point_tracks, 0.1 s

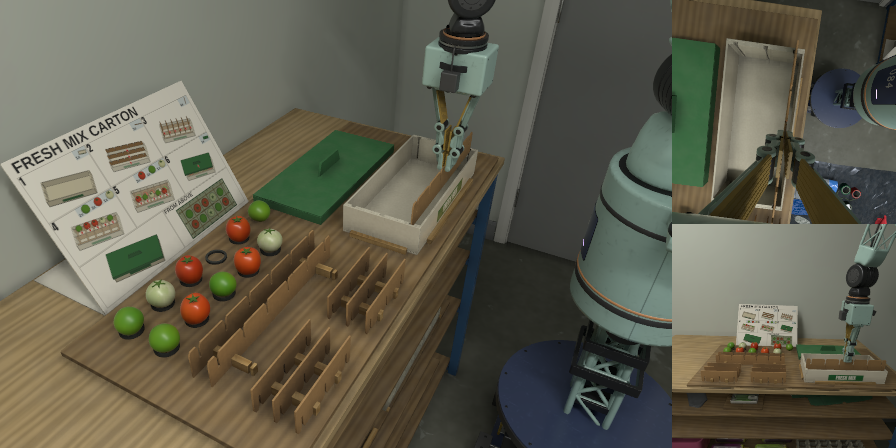R 234 -138 1161, 0 81 58, 87 29 -39, 2. Base. Camera 695, 1 -82 -58
0: (453.2, 104.5, 1.091)
1: (441.0, 156.6, 1.165)
2: (450.8, 159.0, 1.157)
base: (0.000, 0.000, 0.000)

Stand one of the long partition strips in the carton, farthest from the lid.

0: (452.4, 110.5, 1.100)
1: (440.7, 162.0, 1.174)
2: (449.6, 164.3, 1.166)
